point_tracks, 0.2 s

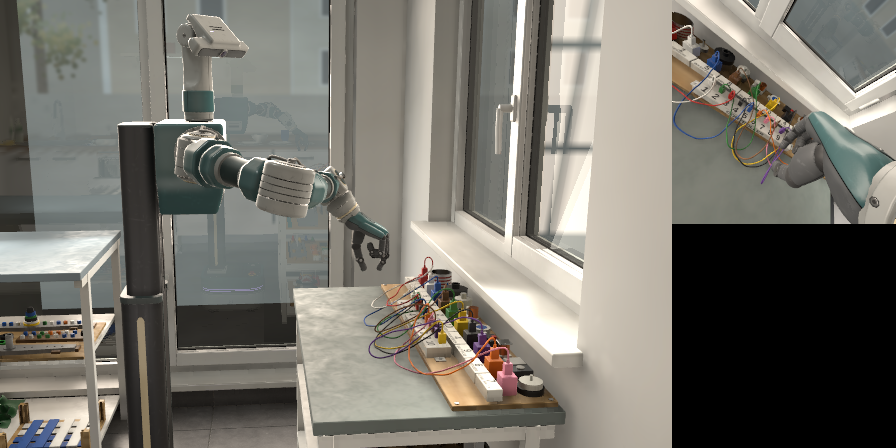R 85 99 1651, 1 98 20, 100 -3 9, 11, tips 15 29 124, 15 66 125, 6 44 74, -10 40 66, -21 39 60. Base. Camera 1434, 1 -98 -20
0: (370.8, 215.0, 1.626)
1: (364.1, 264.6, 1.649)
2: (377.0, 264.2, 1.652)
3: (0.015, 0.029, 0.124)
4: (0.015, 0.066, 0.125)
5: (0.006, 0.044, 0.074)
6: (-0.010, 0.040, 0.066)
7: (-0.021, 0.039, 0.060)
base: (0.000, 0.000, 0.000)

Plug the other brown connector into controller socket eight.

0: (365.1, 215.2, 1.628)
1: (358.2, 264.9, 1.650)
2: (370.8, 264.5, 1.653)
4: (0.015, 0.065, 0.125)
7: (-0.021, 0.039, 0.059)
